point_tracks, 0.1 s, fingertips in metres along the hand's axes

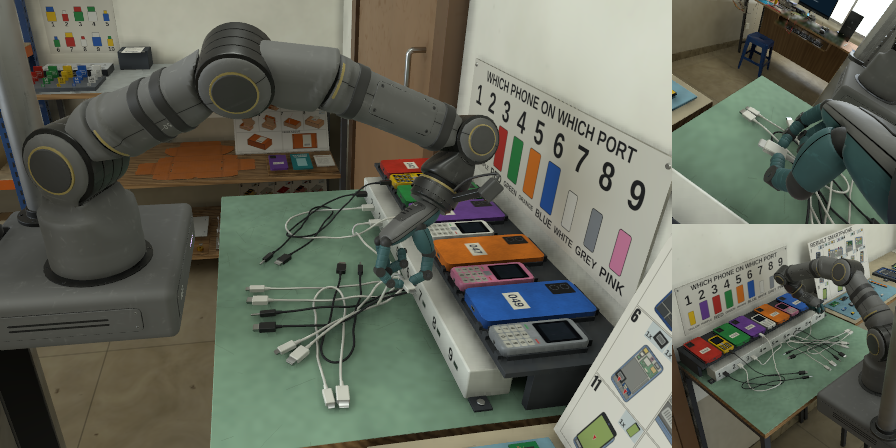R 90 84 718, 8 99 11, -97 10 -21, 3, tips 15 27 90, 16 47 92, 5 38 53. Base. Camera 502, 1 -89 -46
0: (397.9, 196.2, 0.704)
1: (411.9, 286.3, 0.720)
2: (395.4, 288.4, 0.715)
3 thumb: (0.015, 0.027, 0.090)
4 index: (0.016, 0.047, 0.092)
5 middle: (0.005, 0.038, 0.053)
base: (0.000, 0.000, 0.000)

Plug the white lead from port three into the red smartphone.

0: (406.9, 165.0, 0.720)
1: (425.0, 252.1, 0.739)
2: (412.2, 255.3, 0.732)
3 thumb: (0.016, 0.032, 0.088)
4 index: (0.017, 0.041, 0.089)
5 middle: (0.006, 0.038, 0.053)
